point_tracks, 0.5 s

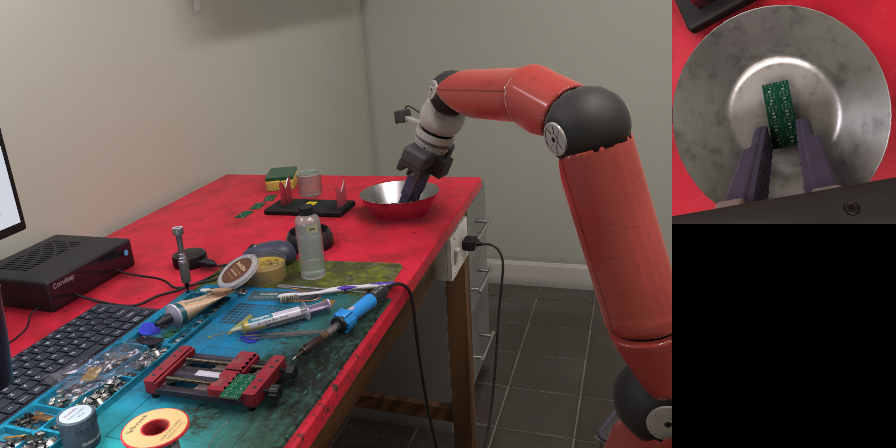R 137 -45 1275, -26 79 55, 60 -31 74, 21. Camera 402, -10 -94 -32
0: (429.9, 144.2, 1.208)
1: (402.4, 202.1, 1.259)
2: (413.9, 195.8, 1.290)

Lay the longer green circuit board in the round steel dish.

0: (429.9, 148.2, 1.210)
1: (403.3, 205.5, 1.263)
2: (413.2, 200.0, 1.290)
